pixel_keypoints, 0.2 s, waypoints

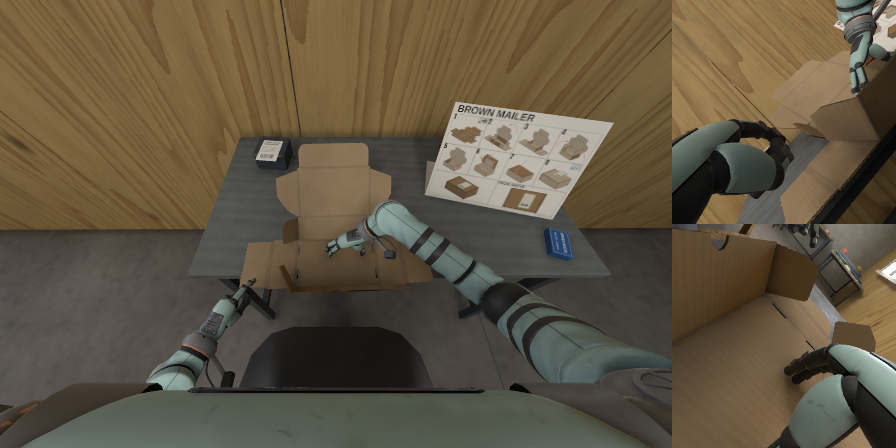R 30 90 677, -3 55 83, -100 -1 -3, 81, tips 12 -9 102, 18 89 104, 3 90 105. L -223 188 554, 20 -3 98, -19 98 7, 0, tips 28 -65 80, 25 -92 101, 5 -34 54. Base. Head 0 53. Camera 1425, 0 -56 -83

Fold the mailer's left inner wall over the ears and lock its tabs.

R511515512524546509494546511t498504501i500501500m503493502 L372652497406624500407607499t500500500m500500500 B500500500
